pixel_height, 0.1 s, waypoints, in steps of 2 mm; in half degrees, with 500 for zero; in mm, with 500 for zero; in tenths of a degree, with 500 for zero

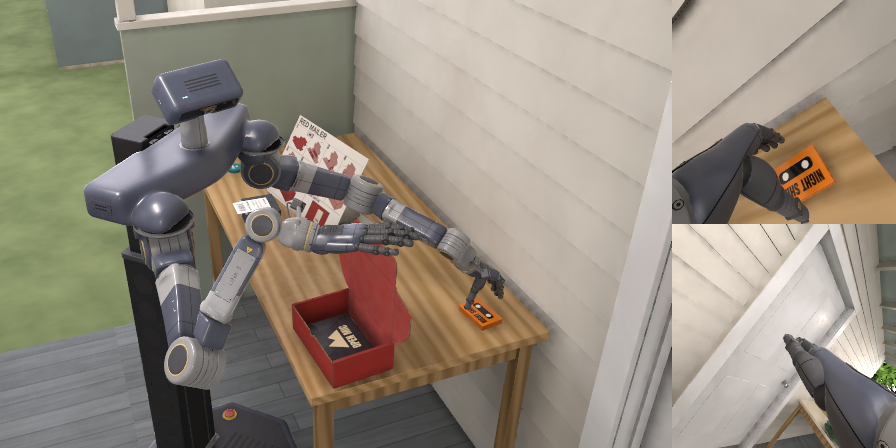R 84 823 1179, 64 76 -10, 75 -65 -12, 30, tips 55 104 74, 27 144 97, 4 154 102, -17 145 98, -39 121 87. L 412 1239 1615, 0 100 0, -88 0 -48, 95, tips 15 8 124, 21 -102 125, 4 -102 125, -13 -102 121, -28 -101 104. Base. Camera 2085, 0 52 85, 100 0 0

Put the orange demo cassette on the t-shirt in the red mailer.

R377265631501501501499t500500500i500500499m500500500r500500500l499503496 L482304413501502499499t500500500i500500500m500500500l500499500 B500500500
